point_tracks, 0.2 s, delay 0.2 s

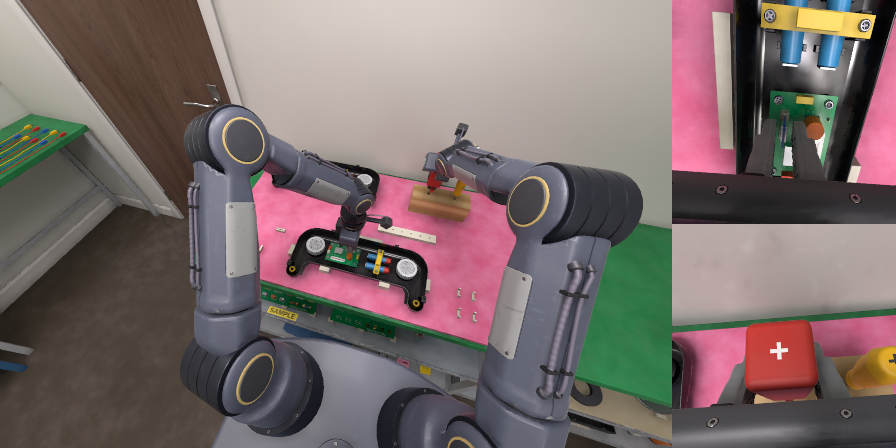R 322 -174 796, 20 -12 97, 96 22 -17, 42. L 46 69 777, 0 60 80, -28 76 -58, 14. Base. Camera 716, 0 -61 -80
0: (446.5, 163.2, 0.680)
1: (427.7, 165.6, 0.802)
2: (448.0, 169.3, 0.791)
10: (352.1, 221.7, 0.681)
11: (348.5, 250.2, 0.767)
12: (351.3, 241.2, 0.786)
base: (0.000, 0.000, 0.000)

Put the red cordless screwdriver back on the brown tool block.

0: (446.5, 163.1, 0.680)
1: (423.2, 164.8, 0.804)
2: (452.7, 170.0, 0.789)
10: (352.1, 221.9, 0.682)
11: (349.1, 248.4, 0.772)
12: (350.8, 243.1, 0.783)
